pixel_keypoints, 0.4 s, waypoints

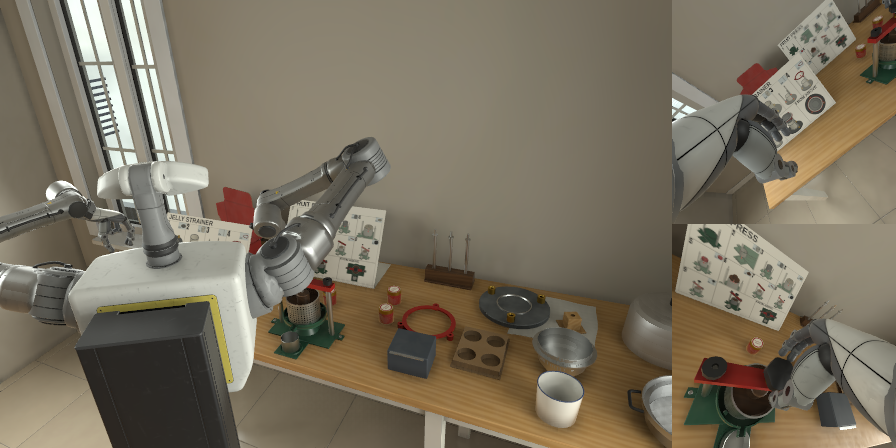R -115 139 1492, 6 91 42, 72 -33 61, 59, tips 12 13 134, 26 88 136, 6 89 136, -11 44 71. L -689 67 1494, 7 90 42, -55 39 -74, 42, tips 14 -22 134, 25 -80 135, 7 -80 135, -11 -43 71. Base. Camera 995, -6 -90 -43

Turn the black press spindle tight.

R460513499464572495463555505t500500500i500500500m500500500r500500500 L275479500278535503292525498t500501500m500500500r500499500 B500500500
